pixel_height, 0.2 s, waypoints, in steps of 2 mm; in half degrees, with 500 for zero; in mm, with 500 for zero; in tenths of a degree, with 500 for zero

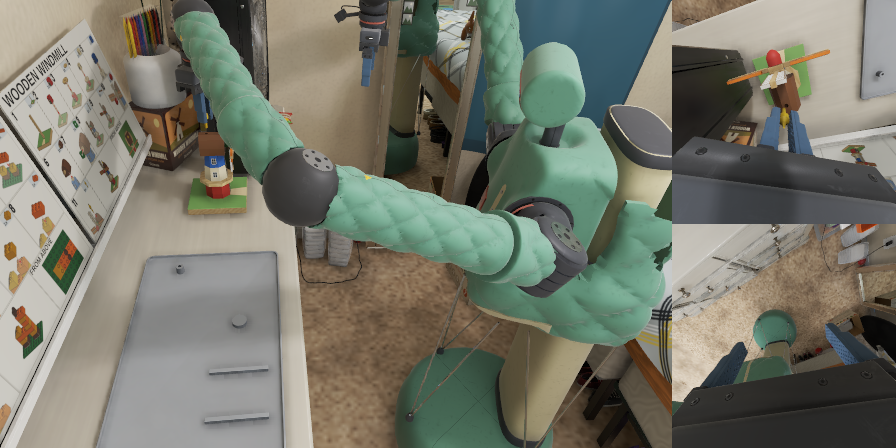R 106 476 1273, 0 100 0, 15 0 99, 110. L -276 506 1043, 0 100 0, -36 0 -93, 13. Base. Camera 1714, 3 61 79, 100 -5 0

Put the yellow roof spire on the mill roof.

R367072619500500500500 L204115604500500500494 B500500500
